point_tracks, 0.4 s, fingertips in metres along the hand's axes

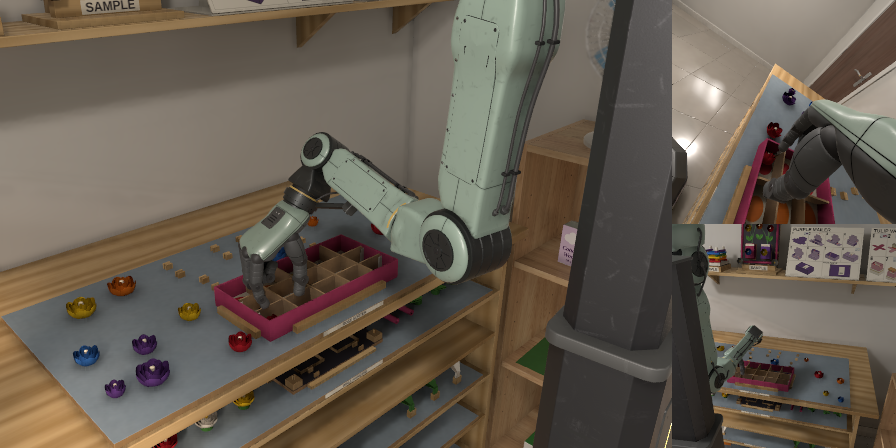R -110 127 1124, 0 91 41, -83 22 -50, 40, tips 19 5 149, 21 76 151, 8 52 88, -13 48 78. Base. Camera 1506, 0 -91 -41
0: (270.2, 233.3, 1.074)
1: (287.6, 289.9, 1.139)
2: (257.7, 299.4, 1.109)
3 thumb: (0.019, 0.005, 0.149)
4 index: (0.021, 0.076, 0.151)
5 middle: (0.008, 0.052, 0.088)
6 ring: (-0.013, 0.048, 0.078)
base: (0.000, 0.000, 0.000)

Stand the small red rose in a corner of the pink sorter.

0: (257.9, 223.9, 1.082)
1: (274.6, 282.3, 1.141)
2: (247.5, 288.1, 1.122)
3 thumb: (0.019, 0.011, 0.149)
4 index: (0.021, 0.068, 0.150)
5 middle: (0.008, 0.053, 0.090)
6 ring: (-0.013, 0.048, 0.080)
